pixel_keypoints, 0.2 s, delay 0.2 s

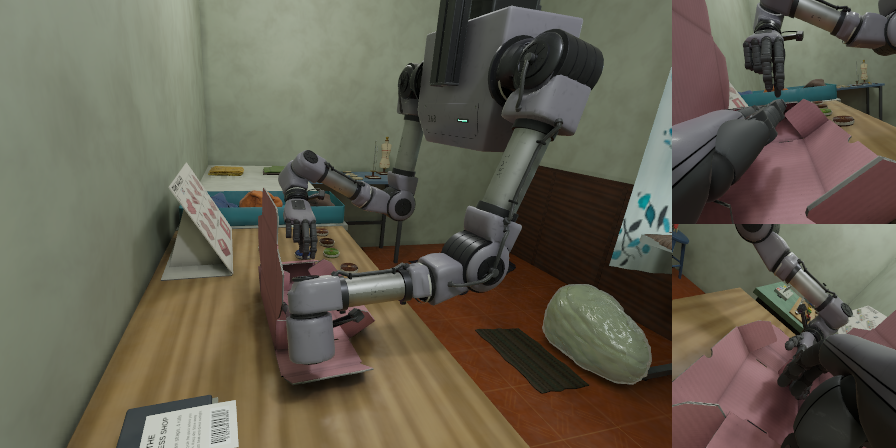R -80 70 923, -3 100 8, 29 8 -95, 73, tips 15 3 125, 24 90 126, 5 90 126, -11 40 66, -27 38 59. L -23 216 776, 27 56 78, 47 63 -62, 29, tips 55 -104 74, 30 -143 97, 5 -153 102, -20 -145 97, -44 -122 85. Base. Camera 1256, 6 -95 -31

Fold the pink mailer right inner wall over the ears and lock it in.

R459487508455540537461561538t500500500i500500500m500500500r500500500l500500500 L469622503497664502485633506i500500499r500500500l500500500 B500500500
